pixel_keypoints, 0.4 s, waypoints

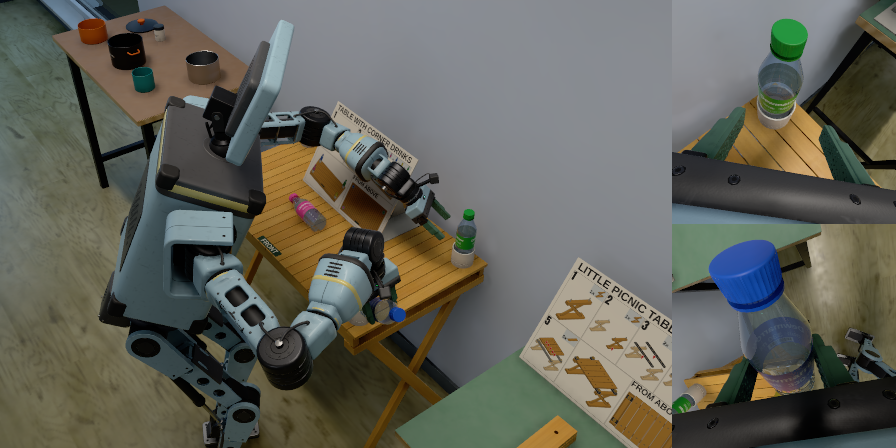R 107 202 1724, 23 75 62, -82 49 -30, 56. L 310 4 2165, 70 65 29, -29 63 -72, 83. Base. Camera 2251, -1 -77 -63

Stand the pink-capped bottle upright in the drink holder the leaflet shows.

R534572500556616499534639500 L534429504544496504564469497 B500500500
